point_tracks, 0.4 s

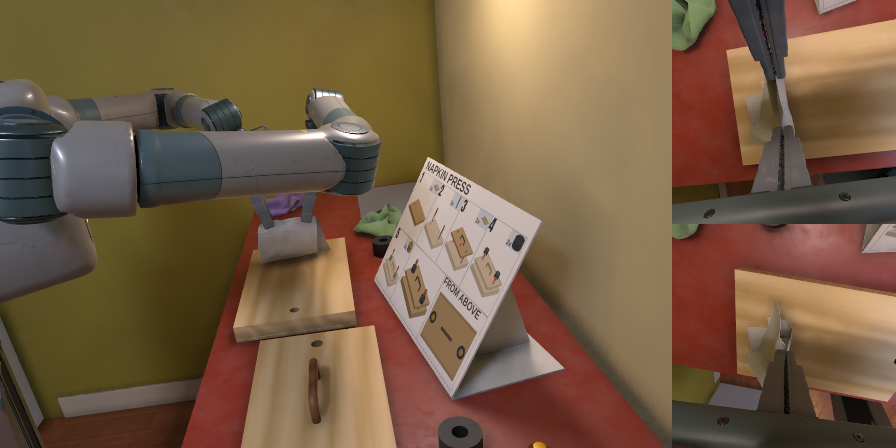R -69 -18 1223, -18 90 41, 5 42 -91, 2. L -158 -5 1225, 33 85 41, 6 42 -91, 3. Base. Camera 565, -14 -92 -36
0: (313.7, 166.7, 1.174)
1: (305.6, 213.2, 1.233)
2: (305.6, 217.0, 1.213)
10: (246.6, 175.5, 1.175)
11: (267.0, 223.0, 1.214)
12: (267.6, 219.0, 1.235)
base: (0.000, 0.000, 0.000)

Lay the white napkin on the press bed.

0: (315.4, 180.8, 1.137)
1: (306.4, 225.5, 1.204)
2: (306.5, 230.0, 1.187)
10: (245.6, 190.0, 1.137)
11: (267.0, 236.8, 1.185)
12: (267.6, 230.9, 1.207)
